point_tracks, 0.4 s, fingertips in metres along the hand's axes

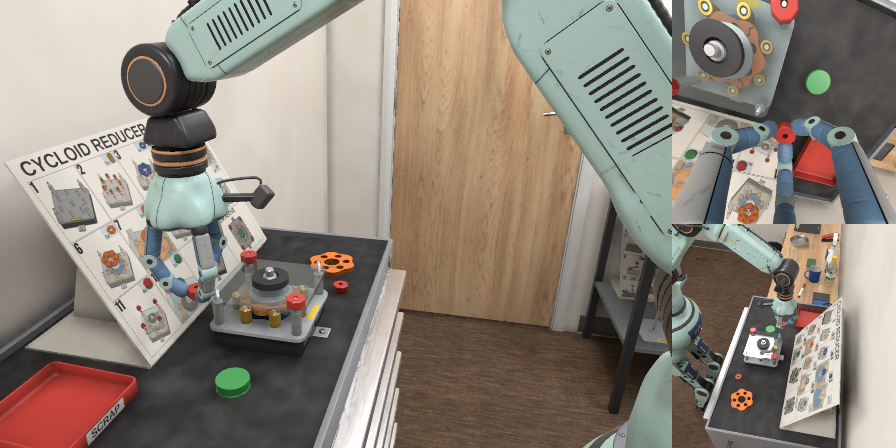R -175 77 642, 1 93 38, -43 34 -83, 18, tips 0 -17 145, 17 8 146, -13 9 144. Base. Camera 1380, 0 -93 -37
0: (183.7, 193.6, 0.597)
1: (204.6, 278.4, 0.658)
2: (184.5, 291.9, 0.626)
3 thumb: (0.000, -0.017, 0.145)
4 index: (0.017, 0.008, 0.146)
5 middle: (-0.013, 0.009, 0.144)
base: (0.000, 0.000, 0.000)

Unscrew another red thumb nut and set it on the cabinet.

0: (176.5, 232.0, 0.597)
1: (197.9, 318.9, 0.645)
2: (178.9, 322.8, 0.637)
3 thumb: (0.000, 0.005, 0.133)
4 index: (-0.011, -0.010, 0.125)
5 middle: (0.011, -0.004, 0.127)
